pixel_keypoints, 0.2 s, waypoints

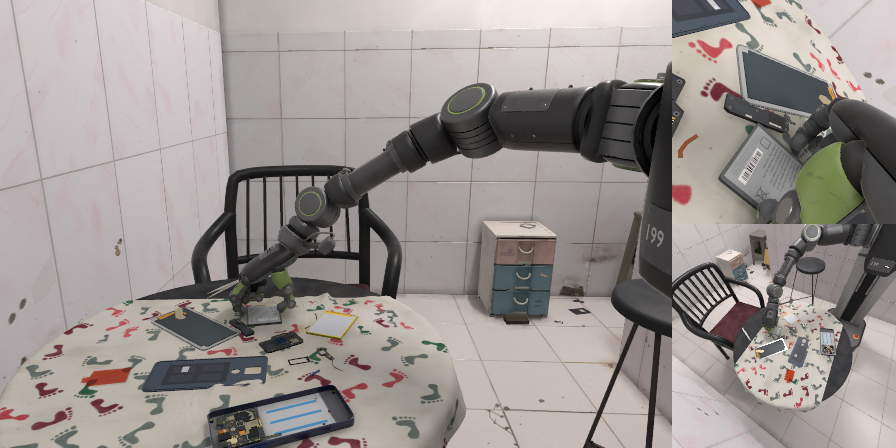R -133 158 868, 1 97 26, -98 6 -18, 37, tips 18 14 102, 18 85 102, 6 50 70, -12 46 64, -26 44 58. Camera 383, -1 -97 -26

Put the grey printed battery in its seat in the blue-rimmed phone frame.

R424535502444626502409631501t500498501i500500500m500500501r500500501l500500500
